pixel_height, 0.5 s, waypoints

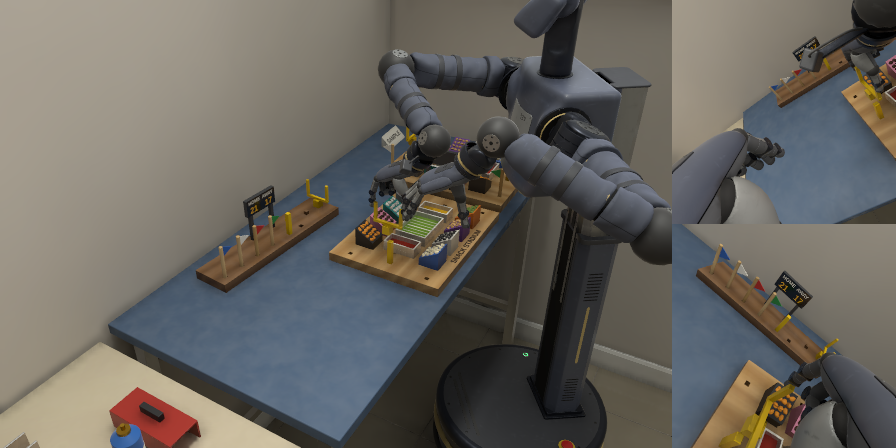R 105 785 1345, 0 100 0, -84 -1 55, 51, tips 15 3 124, 15 94 126, 7 45 63, -10 42 56, -22 41 51. L 182 653 1076, 0 100 0, 89 0 -45, 96, tips 15 9 124, 21 -103 125, 4 -103 125, -12 -104 122, -27 -99 105. Base. Camera 976, -2 53 85, 100 3 0

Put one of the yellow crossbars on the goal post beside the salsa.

R390209184499499499485t501511500i500491501m500500500r499499501l500500500 L436215322t500500500i500500500m500500500r500500500l500497498 B500500500
